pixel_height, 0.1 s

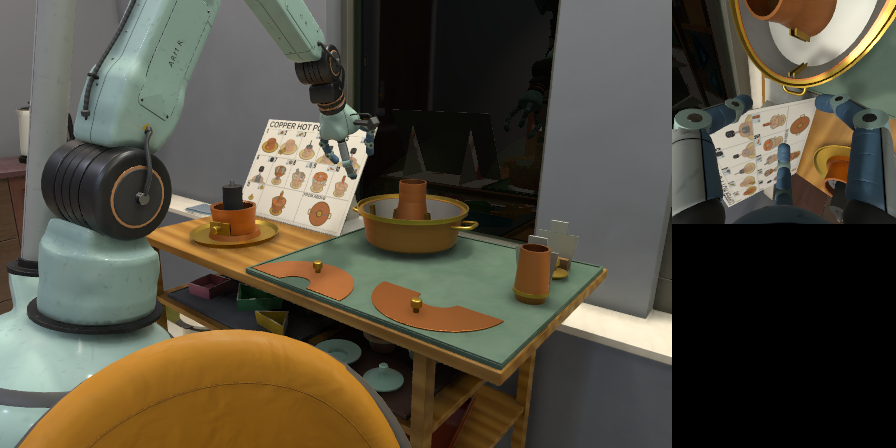R 37 187 1176, 29 84 46, -84 45 -31, 79, tips 0 -48 146, 41 24 146, -41 24 147. Base. Camera 389, 0 28 96, 100 1 0

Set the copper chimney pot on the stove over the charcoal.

R374160203490501503501t500500500i501501500m500500500 B500500500
